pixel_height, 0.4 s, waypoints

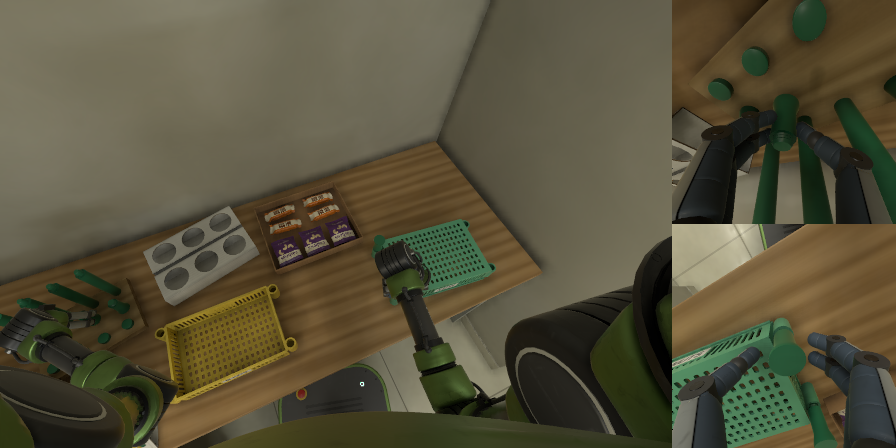R 192 871 283, -7 100 1, -100 -7 -2, 52, tips 0 -35 145, 12 34 146, -12 34 146. L -718 880 210, 2 94 34, -100 0 5, 18, tips 0 20 145, 12 -16 147, -12 -16 147. Base. Camera 973, 0 86 51, 100 0 0

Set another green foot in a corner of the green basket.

R401288123t500500500i500501500m500500500 L104316133492501475485t500480492i500515494m500518492 B500500500
